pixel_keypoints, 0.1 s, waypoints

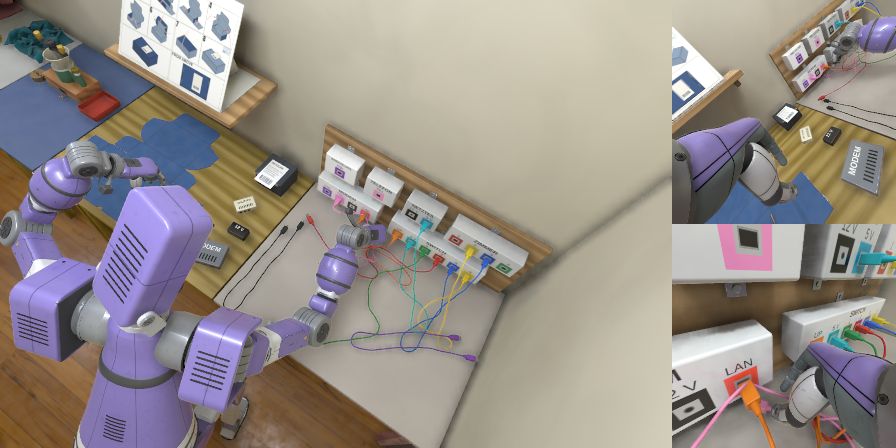R 122 23 1396, -14 0 99, 99 -2 14, 10, tips 15 29 124, 15 65 125, 6 43 74, -10 40 66. L -537 -101 1145, -9 50 86, -77 51 -38, 15, tips 15 -25 124, 15 -68 125, 6 -43 75, -10 -40 67. Base. Camera 1251, 10 -50 -86

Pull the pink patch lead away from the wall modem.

R541509500531508500536508499t500506500i501494500m500500500r500500500 L304409500311453499324442502t500501500i501500500m500500500r500499499 B500500500
